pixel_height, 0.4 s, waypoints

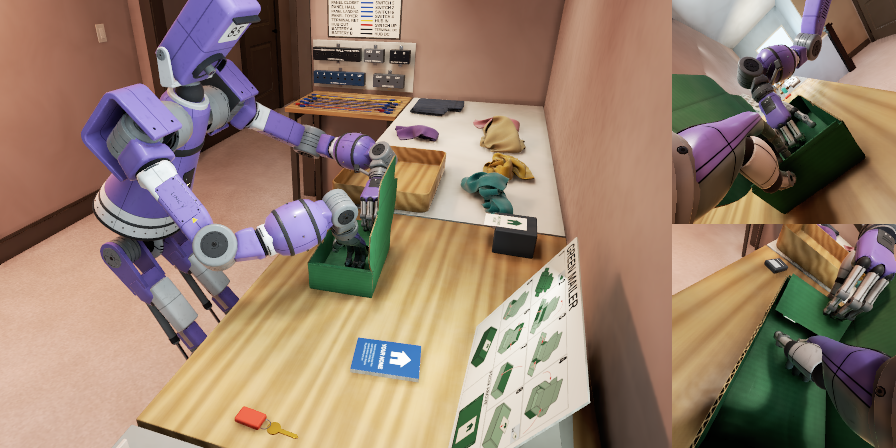R 18 691 1051, -9 97 -22, 42 24 88, 0, tips 64 96 80, 23 80 105, 5 83 111, -13 79 106. L 90 630 1199, -2 94 -33, 29 32 90, 18, tips 15 -29 125, 21 -63 125, 4 -62 125, -13 -63 121. Base. Camera 701, 0 46 89, 100 1 0

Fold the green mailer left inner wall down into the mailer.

R343274005500500501500t500500500i500500500m499509503r500500500 L368234043526500492486t501496499i500502500m499500501r500499500 B499500500
